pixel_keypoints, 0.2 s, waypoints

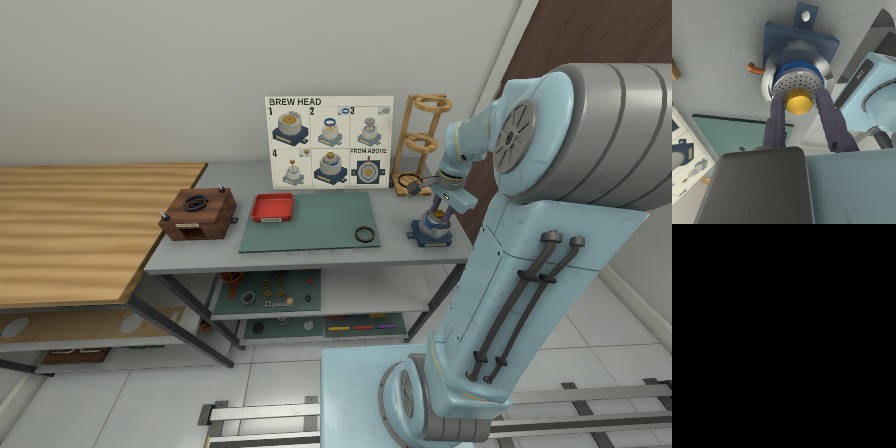R 273 -42 610, 0 68 73, 43 66 -61, 32. Base. Camera 516, 0 -68 -73

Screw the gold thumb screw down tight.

R614422494588471487606484504 B500500500
